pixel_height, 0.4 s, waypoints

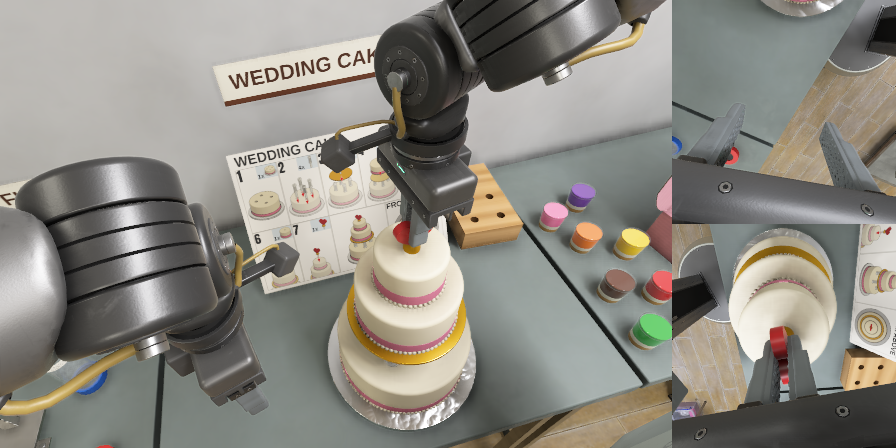R 65 351 293, -1 100 1, -38 -1 93, 9. L -137 421 160, 0 100 0, 48 0 -88, 71. Base. Camera 704, -6 75 66, 100 8 0

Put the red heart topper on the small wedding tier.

R413230353499500500523 L243368284500500500500 B500500500
